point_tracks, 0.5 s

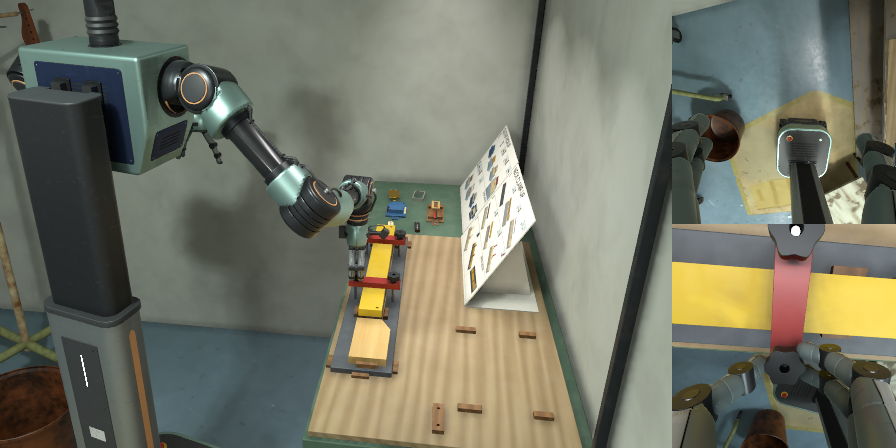R 53 127 1673, 0 91 42, -3 42 -91, 26, tips 0 -23 145, 12 19 146, -12 20 146. L -441 -217 2044, 0 91 42, 92 17 -36, 126, tips 0 75 145, 12 -74 147, -12 -74 147. Base. Camera 936, 0 -91 -42
0: (355.9, 230.0, 1.623)
1: (355.2, 266.8, 1.694)
2: (355.2, 275.3, 1.653)
3: (0.000, -0.023, 0.145)
4: (0.012, 0.019, 0.146)
5: (-0.012, 0.020, 0.146)
10: (194.8, 119.4, 1.994)
11: (217.6, 158.6, 2.018)
12: (179.6, 152.8, 2.071)
13: (0.000, 0.075, 0.145)
14: (0.012, -0.074, 0.147)
15: (-0.012, -0.074, 0.147)
base: (0.000, 0.000, 0.000)

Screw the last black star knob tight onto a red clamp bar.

0: (355.6, 230.1, 1.623)
1: (351.5, 266.3, 1.697)
2: (358.6, 275.9, 1.651)
3: (0.000, -0.028, 0.145)
4: (0.012, 0.024, 0.147)
5: (-0.012, 0.025, 0.147)
10: (194.8, 119.4, 1.993)
11: (217.6, 158.6, 2.018)
12: (179.6, 152.8, 2.071)
